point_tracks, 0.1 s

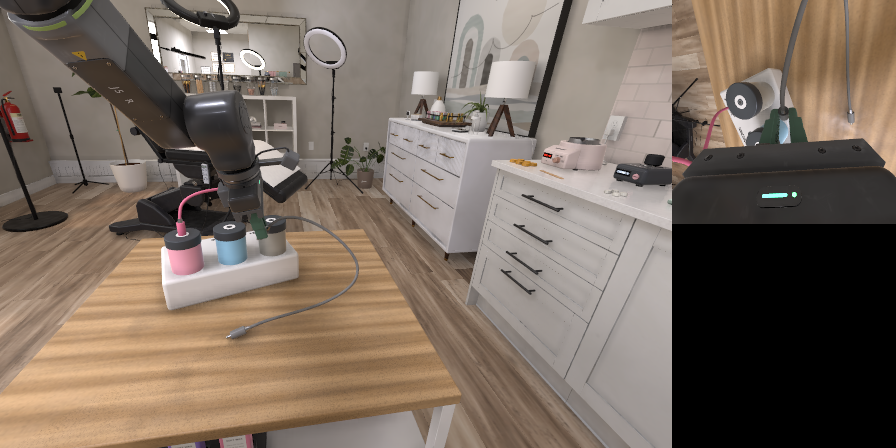R -146 10 603, 9 72 69, 18 67 -72, 13. Base. Camera 1215, 3 -92 -40
0: (241.9, 177.4, 0.521)
1: (260.0, 222.3, 0.615)
2: (260.2, 233.8, 0.591)
base: (0.000, 0.000, 0.000)

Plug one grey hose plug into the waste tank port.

0: (255.8, 167.3, 0.534)
1: (276.5, 211.7, 0.628)
2: (278.4, 218.1, 0.614)
